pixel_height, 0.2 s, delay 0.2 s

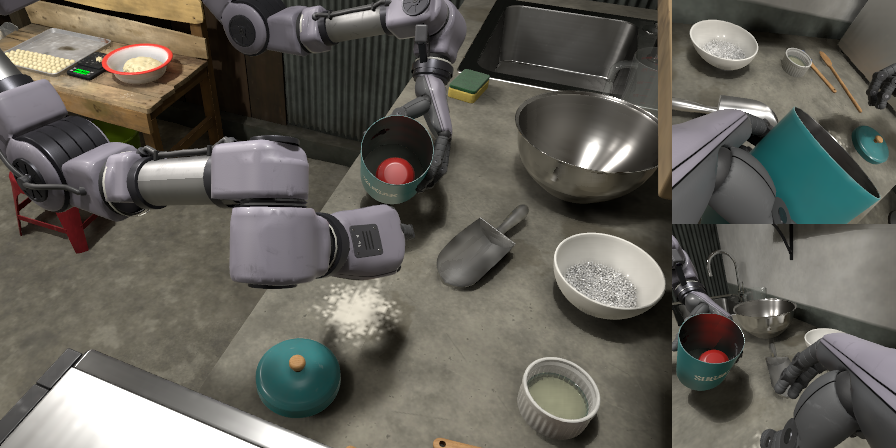R 32 485 515, -6 79 61, 97 -9 22, 40, tips 15 21 125, 23 73 125, 5 78 125, -11 40 66, -27 38 60. L 96 513 729, -71 57 -40, -68 -42 60, 96, tips 16 8 124, 26 -108 122, 5 -106 125, -16 -106 122, -40 -102 103. Base. Camera 650, 0 67 74, 100 0 0

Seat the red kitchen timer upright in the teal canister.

R329279139470486493497t499500500i500500500m500495500r500500501l500500500 L380180118468497501490t502451500i503517504m499526501r497512503l499500500
